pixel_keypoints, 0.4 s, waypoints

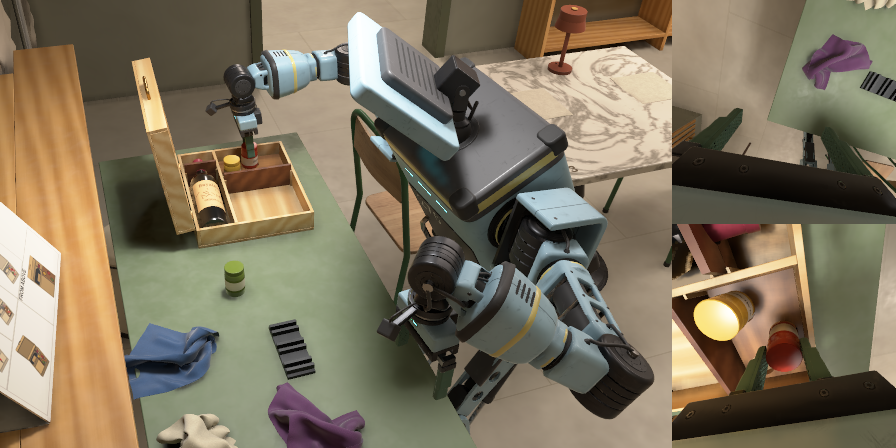R -242 -210 2046, 5 77 64, -30 -60 74, 44. L 136 225 1184, -4 78 62, -43 -58 70, 110. Base. Camera 1192, 3 -78 -62

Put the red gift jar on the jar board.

R407330500415397498410376502 L592629500 B500500500
